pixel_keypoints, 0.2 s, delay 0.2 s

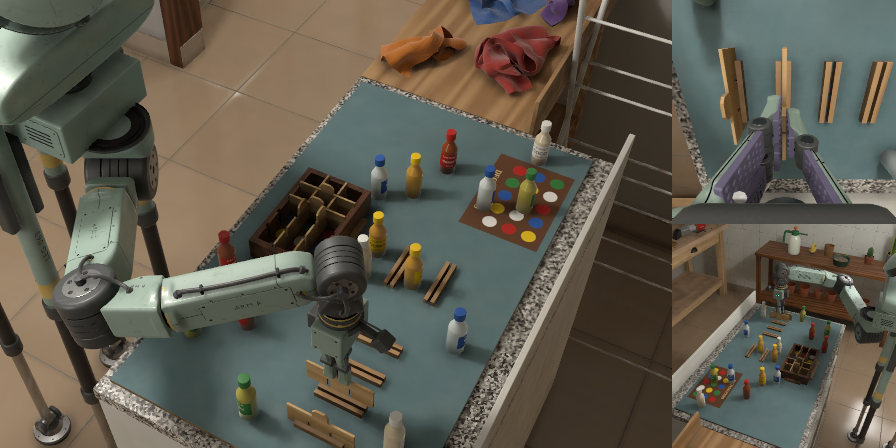R 6 226 1368, 0 67 74, 49 -65 58, 3. Base. Camera 1273, 0 -67 -74

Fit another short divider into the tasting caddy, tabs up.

R497556487494637489499624487 B500500500
